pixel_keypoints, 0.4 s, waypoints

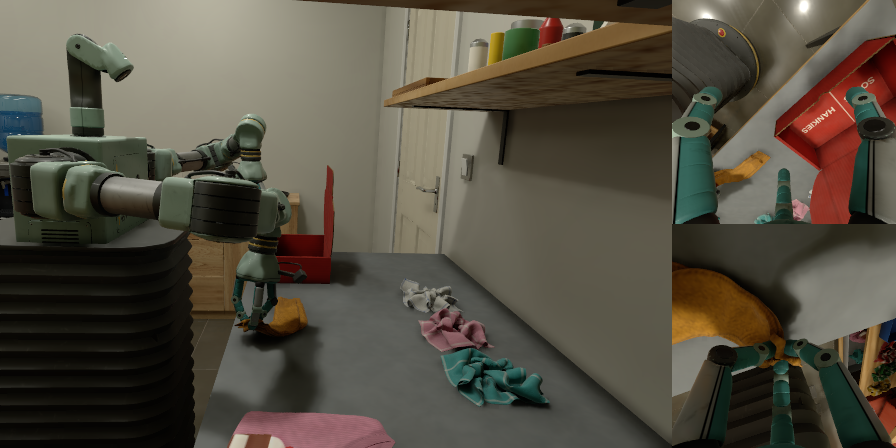R -179 204 956, -17 98 6, -66 -7 -75, 6, tips 0 -16 143, 9 1 147, -8 0 146. L -257 -41 1376, -4 98 20, 18 -19 97, 142, tips 0 82 147, 71 -41 147, -71 -41 147. Base. Camera 443, 4 -98 -20

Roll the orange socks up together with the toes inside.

R442550537429632517416626508t500514492i471488477m529487478 L415419500 B500500500
